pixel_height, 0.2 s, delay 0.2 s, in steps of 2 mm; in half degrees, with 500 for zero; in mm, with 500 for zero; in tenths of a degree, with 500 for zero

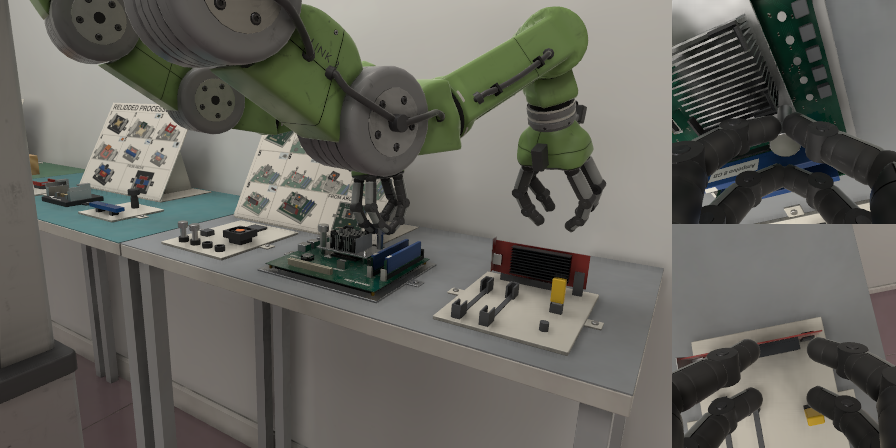R 335 172 745, 30 90 30, 71 0 -71, 30, tips 18 -23 147, 18 23 147, -18 23 147, -18 -23 147. L 89 240 907, 11 98 -17, 84 0 54, 0, tips 21 6 142, 18 -10 144, -18 -4 145, -18 5 145. Base. Camera 1192, 0 25 97, 100 -1 0

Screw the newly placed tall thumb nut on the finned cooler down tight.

R560212510500500500501t500499500i500501500m500500500r500500500 L384226477500516499499t497467476i500547458m500549449r500452452 B500500500
